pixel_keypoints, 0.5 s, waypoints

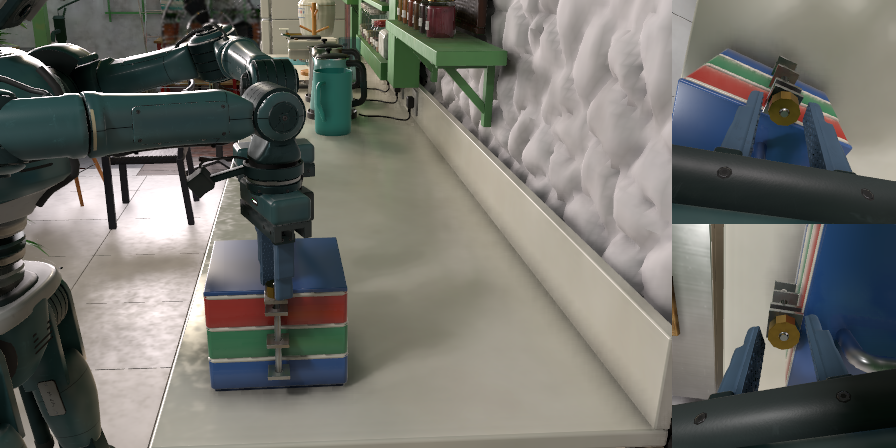R -73 70 893, -1 94 34, -45 -31 84, 37. L -90 -2 1092, 0 94 34, 96 -10 27, 37. Base. Camera 534, 0 -94 -34

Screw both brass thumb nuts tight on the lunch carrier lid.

R437443501463584527416585473 L437379500444486519434507481 B500500500
